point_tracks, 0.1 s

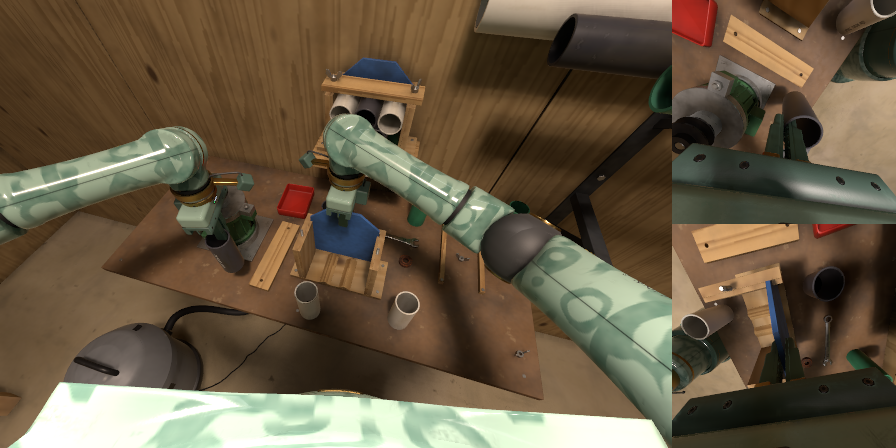R 19 -11 607, 0 59 80, 27 -77 57, 6. L -242 18 582, 0 59 81, -2 81 -59, 4. Base. Head 3 54. Camera 664, 0 -59 -81
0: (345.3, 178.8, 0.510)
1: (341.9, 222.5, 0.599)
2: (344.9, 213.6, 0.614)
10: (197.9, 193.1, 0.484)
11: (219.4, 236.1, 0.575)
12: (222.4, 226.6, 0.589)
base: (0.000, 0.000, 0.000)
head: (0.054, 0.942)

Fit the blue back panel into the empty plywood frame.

0: (345.4, 180.5, 0.518)
1: (341.3, 227.5, 0.601)
2: (346.7, 211.1, 0.628)
10: (198.3, 192.8, 0.485)
11: (219.9, 234.9, 0.576)
12: (222.4, 227.1, 0.588)
head: (0.057, 0.944)
